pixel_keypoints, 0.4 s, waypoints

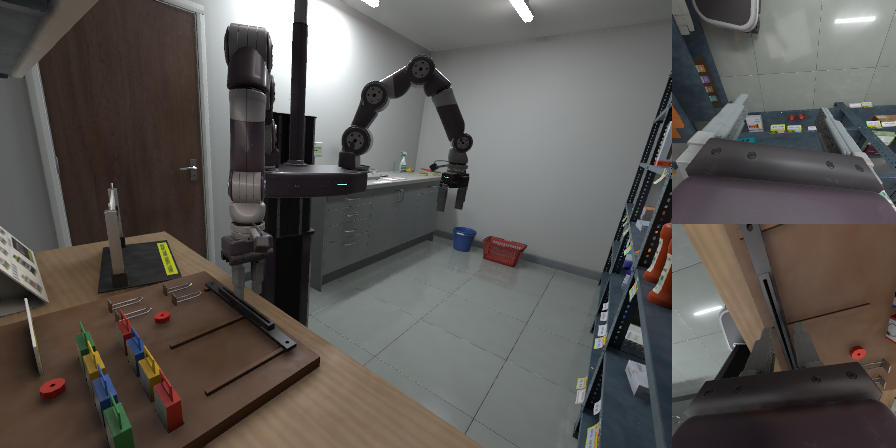R -192 143 659, -7 97 25, -73 12 -67, 30. L 411 -62 1090, -7 96 28, 83 -10 54, 94. Base. Camera 438, 7 -96 -28

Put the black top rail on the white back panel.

R417521499427592505407603501 L618423501622471501602474501 B500500500
